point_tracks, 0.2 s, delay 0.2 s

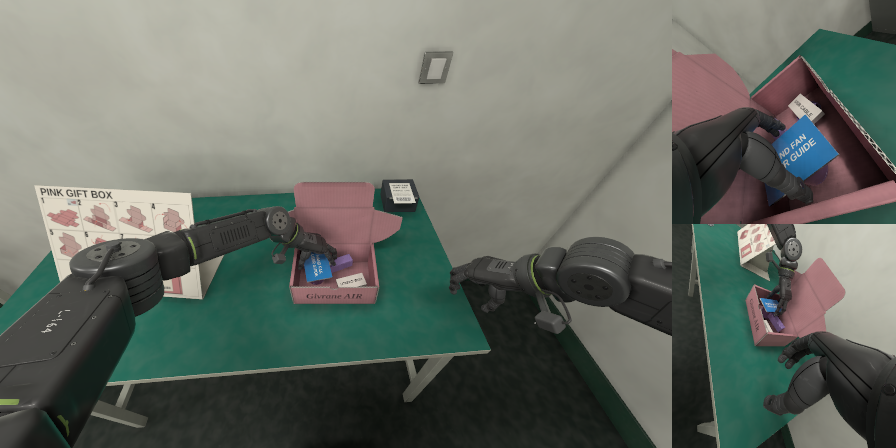R 260 141 509, 0 70 71, -70 -51 50, 46, tips 12 10 104, 20 68 105, 5 69 105, -8 34 55, -17 33 50. L -54 112 743, 0 70 72, -98 15 -14, 81, tips 13 8 104, 20 -87 105, 5 -86 105, -8 -34 54, -18 -33 48. Base. Camera 681, 0 -70 -71
0: (496.3, 258.3, 0.424)
1: (486.4, 307.4, 0.492)
2: (453.5, 285.3, 0.526)
3: (0.012, 0.010, 0.104)
4: (0.020, 0.068, 0.105)
5: (0.005, 0.069, 0.105)
6: (-0.008, 0.034, 0.055)
7: (-0.017, 0.033, 0.050)
10: (313.4, 234.2, 0.657)
11: (298.0, 265.7, 0.735)
12: (333.3, 259.7, 0.750)
13: (0.013, 0.008, 0.104)
14: (0.020, -0.087, 0.105)
15: (0.005, -0.086, 0.105)
16: (-0.008, -0.034, 0.054)
17: (-0.018, -0.033, 0.048)
base: (0.000, 0.000, 0.000)

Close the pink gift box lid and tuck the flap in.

0: (496.3, 258.4, 0.423)
1: (486.4, 307.5, 0.492)
2: (453.5, 285.3, 0.525)
6: (-0.008, 0.034, 0.054)
10: (312.0, 220.0, 0.621)
11: (296.1, 254.7, 0.700)
12: (333.1, 248.6, 0.714)
13: (0.013, 0.008, 0.105)
14: (0.020, -0.086, 0.105)
16: (-0.008, -0.034, 0.056)
17: (-0.018, -0.034, 0.049)
